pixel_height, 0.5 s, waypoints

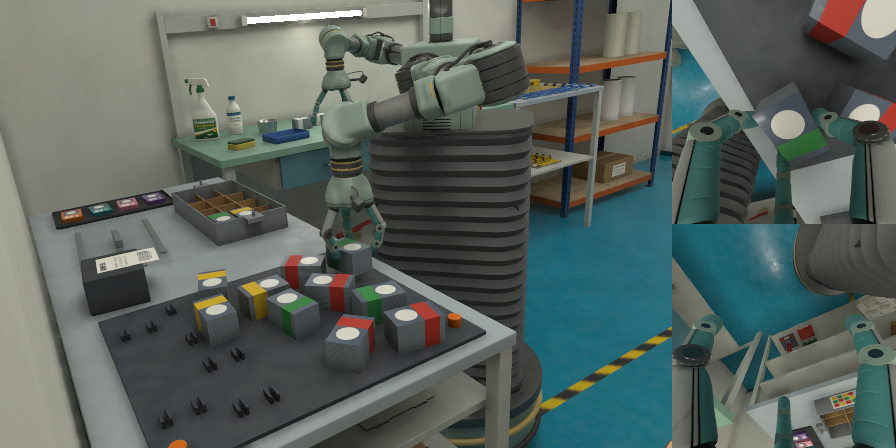R -13 278 1797, 0 100 0, -40 0 -92, 142, tips 0 -82 147, 71 41 147, -71 41 147. L 2 411 1002, 1 100 0, -77 1 -64, 62, tips 0 43 146, 32 -20 146, -32 -19 146. Base. Camera 478, -3 34 94, 100 8 0

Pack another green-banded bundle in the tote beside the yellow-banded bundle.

R338116199500500500500 L318206129500503501485t500490498i498508498m502508498 B500500500
